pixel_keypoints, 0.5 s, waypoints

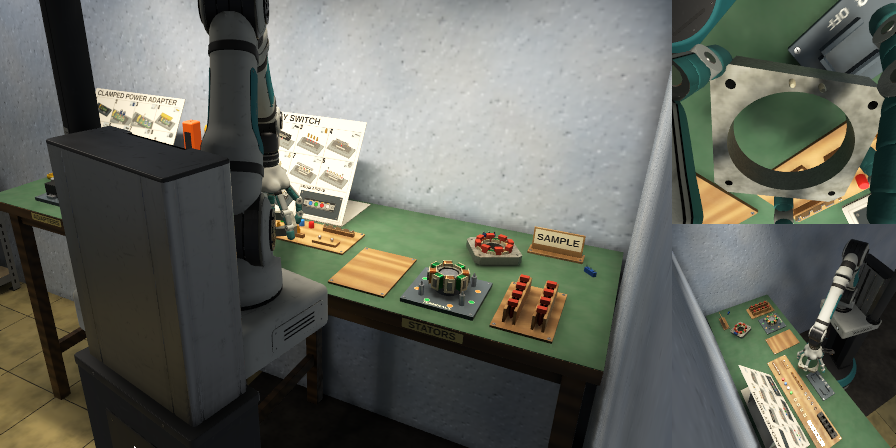R -163 -5 1389, 0 92 40, 57 -33 76, 121, tips 0 -68 147, 89 -29 145, 41 56 147, -41 56 147, -90 -29 145. Base. Camera 644, 0 -92 -40

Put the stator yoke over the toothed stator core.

R506443440499533438511499447t500524498i501500500m485482499r516484499l500500500 B500500500
